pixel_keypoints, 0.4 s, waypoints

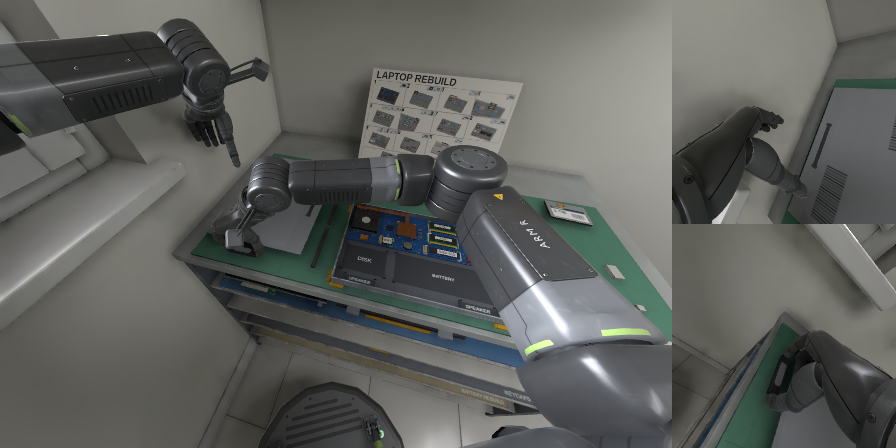R -217 56 518, -3 66 75, -97 -19 13, 43, tips 15 6 124, 15 86 125, 6 44 66, -10 40 58, -21 39 53. L -256 -173 529, -2 67 74, 59 61 -53, 96, tips 15 12 123, 21 -106 124, 4 -106 125, -13 -107 122, -28 -104 102. Base. Head -11 41. Camera 458, 2 -67 -75

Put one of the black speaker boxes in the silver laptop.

R406468416432532432412526430t501517499i501484499m500501498r500500500l500501499 L371306497400406500383373498 B500500500
